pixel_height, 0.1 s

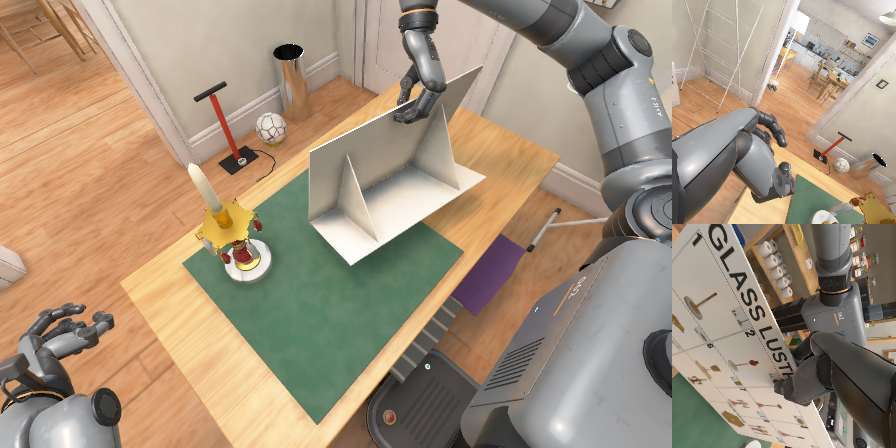R 121 412 517, -44 88 -18, 64 17 -75, 0, tips 17 40 123, 24 54 125, 6 53 123, -13 52 120. L -408 498 156, 22 50 84, 98 -15 -16, 11, tips 17 -27 107, 26 -65 109, 6 -44 75, -13 -40 67. Camera 762, -3 84 54, 100 3 0

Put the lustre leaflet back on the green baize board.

R389127350499485501501t505528487i498481491m500494497r500496499 L094311265500500500501t500500500i499501500m500500500r500500500
